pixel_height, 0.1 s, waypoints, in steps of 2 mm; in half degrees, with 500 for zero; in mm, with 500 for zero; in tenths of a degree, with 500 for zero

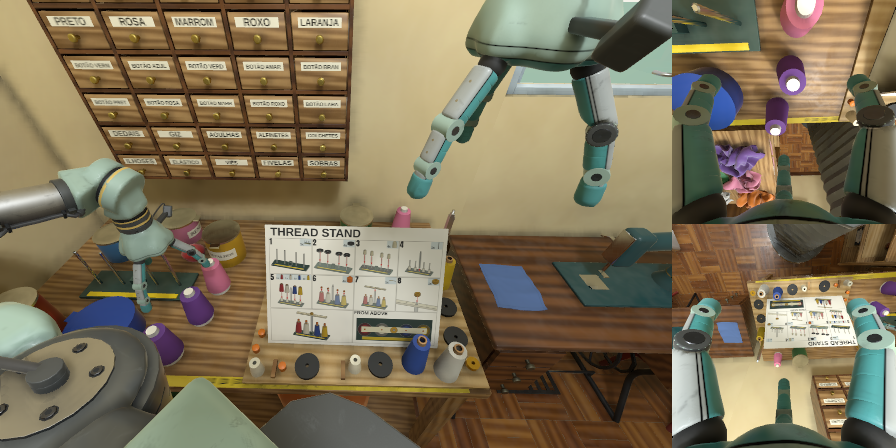R 148 132 244, 0 100 -1, -82 1 57, 142, tips 0 -82 147, 71 41 147, -71 41 147. L -382 500 406, 0 100 -1, 89 0 45, 142, tips 0 82 147, 71 -41 147, -71 -41 147. Base. Camera 1534, 0 65 76, 100 0 0

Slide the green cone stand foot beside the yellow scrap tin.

R489164701501500500500 L166274518500500500500 B521536472
